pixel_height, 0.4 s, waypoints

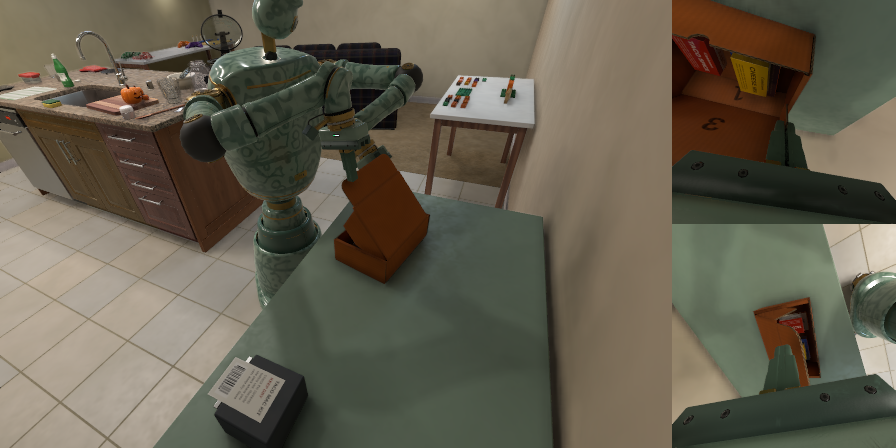R 21 372 687, 17 97 -15, -77 23 60, 0. L 148 498 837, 56 71 -43, 60 2 80, 2. Base. Camera 638, -3 60 80, 100 5 0

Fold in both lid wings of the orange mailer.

R366171247501499502501 L391185142501500502520 B500500500
